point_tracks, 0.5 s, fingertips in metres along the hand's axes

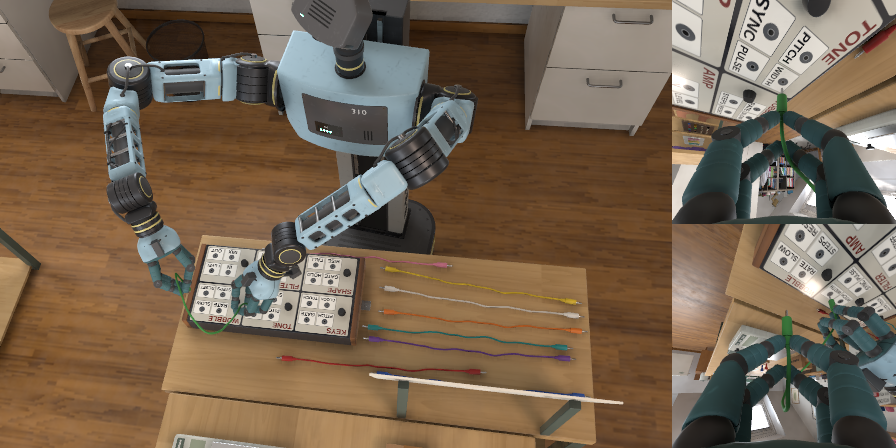R -323 128 1300, 37 86 36, 89 -44 14, 2, tips 19 -5 131, 19 13 131, -19 5 130, -19 -6 130. L -203 181 1367, -49 64 59, 45 77 -46, 1, tips 19 6 131, 19 -11 131, -19 -6 130, -19 5 130. Base. Camera 1383, -8 -48 -87
0: (153.4, 235.5, 1.257)
1: (175.9, 286.7, 1.298)
2: (185.4, 282.0, 1.301)
3 thumb: (0.019, -0.005, 0.131)
4 index: (0.019, 0.013, 0.131)
5 middle: (-0.019, 0.005, 0.130)
6 ring: (-0.019, -0.006, 0.130)
10: (266.0, 272.9, 1.296)
11: (244.6, 309.4, 1.362)
12: (240.9, 301.4, 1.372)
13 thumb: (0.019, 0.006, 0.131)
14 index: (0.019, -0.011, 0.131)
15 middle: (-0.019, -0.006, 0.130)
16 ring: (-0.019, 0.005, 0.130)
base: (0.000, 0.000, 0.000)

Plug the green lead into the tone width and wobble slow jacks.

0: (153.4, 235.6, 1.257)
1: (176.2, 286.6, 1.298)
2: (185.0, 282.2, 1.301)
3 thumb: (0.019, 0.004, 0.127)
4 index: (0.019, -0.001, 0.125)
5 middle: (-0.019, -0.005, 0.124)
6 ring: (-0.019, 0.005, 0.124)
10: (265.5, 274.0, 1.299)
11: (246.0, 310.2, 1.367)
12: (242.5, 302.7, 1.377)
13 thumb: (0.019, -0.003, 0.127)
14 index: (0.019, 0.004, 0.125)
15 middle: (-0.019, 0.005, 0.125)
16 ring: (-0.019, -0.005, 0.125)
